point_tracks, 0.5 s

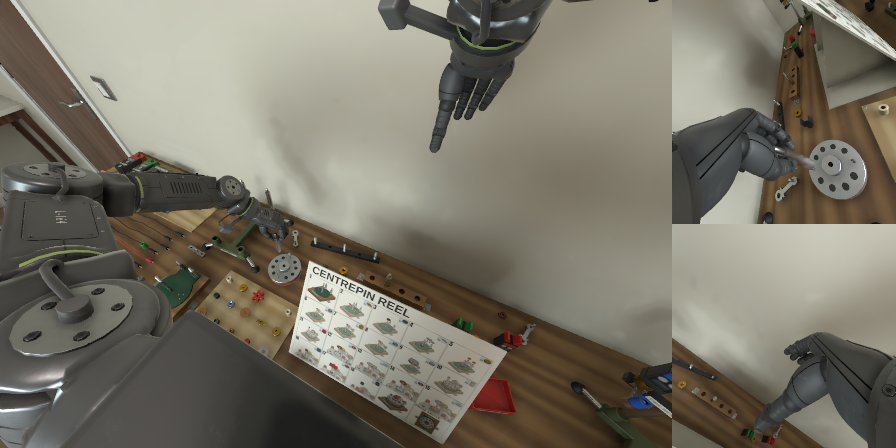R 147 -132 338, 0 64 77, 47 -68 57, 81, tips 13 -10 103, 18 89 104, 3 90 105, -11 90 102, -24 88 86. L -177 44 745, 0 64 77, -100 1 -1, 8, tips 11 -28 104, 20 -48 105, 5 -48 106, -9 -36 47, -18 -35 43. Base. Head 28 50. Camera 1584, 0 -64 -77
0: (484.6, 10.2, 0.246)
1: (434.7, 143.6, 0.310)
2: (451.7, 109.6, 0.367)
3: (0.013, -0.010, 0.103)
4: (0.018, 0.089, 0.104)
5: (0.003, 0.090, 0.105)
6: (-0.011, 0.090, 0.102)
7: (-0.024, 0.088, 0.086)
10: (267.2, 210.6, 0.653)
11: (271.0, 237.9, 0.745)
12: (280.3, 237.8, 0.745)
13: (0.011, -0.028, 0.104)
14: (0.020, -0.048, 0.105)
15: (0.005, -0.048, 0.106)
16: (-0.009, -0.036, 0.047)
17: (-0.018, -0.035, 0.043)
base: (0.000, 0.000, 0.000)
head: (0.493, 0.873)

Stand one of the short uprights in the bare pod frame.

0: (486.6, 10.1, 0.245)
1: (435.9, 143.8, 0.309)
2: (452.8, 109.7, 0.366)
10: (259.4, 214.2, 0.674)
11: (265.2, 240.3, 0.766)
12: (271.8, 239.6, 0.768)
13: (0.012, -0.043, 0.099)
14: (0.018, -0.039, 0.102)
15: (0.004, -0.041, 0.102)
16: (-0.009, -0.036, 0.046)
base: (0.000, 0.000, -0.001)
